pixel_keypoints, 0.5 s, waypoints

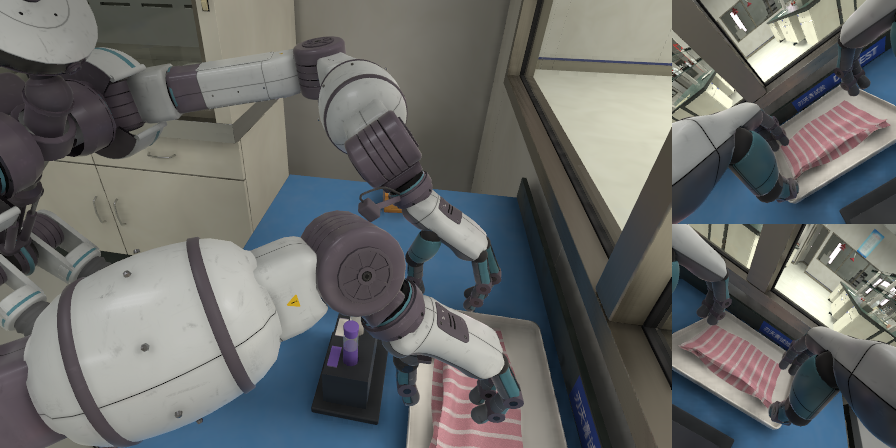R 134 211 518, 2 82 57, 99 8 -14, 60, tips 21 18 153, 34 98 155, 9 98 154. L 173 106 677, 1 82 58, -97 -14 22, 61, tips 21 -17 153, 33 -98 155, 9 -98 154. Base. Camera 1411, 0 -82 -57

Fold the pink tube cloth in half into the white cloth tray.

R583555379544675400614687389t500501500i500500500m500500500 L592413432561516438612523439t500501500i500500500m500501500 B500500500
